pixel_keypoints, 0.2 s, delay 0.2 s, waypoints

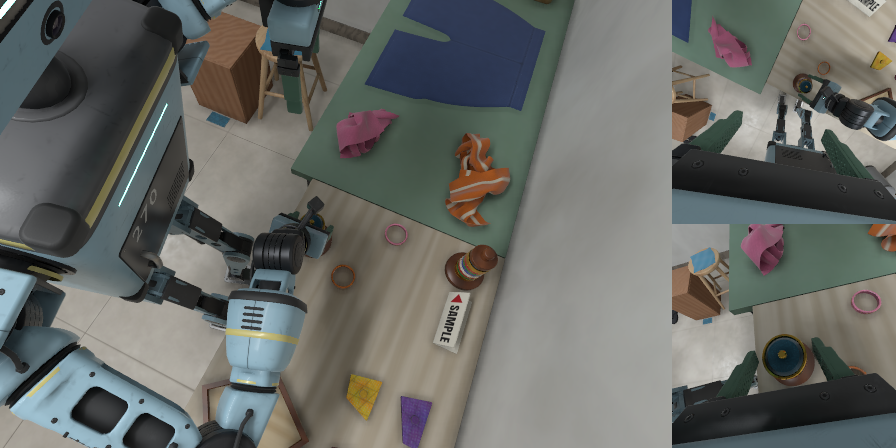R -54 -1 790, 21 -25 95, 92 38 -11, 75. L -47 -220 506, -4 39 92, -18 91 -39, 110. Base. Camera 1641, 4 -39 -92

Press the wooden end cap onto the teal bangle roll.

R447548472447509477486533476 L463153503457326502476228502 B500500500
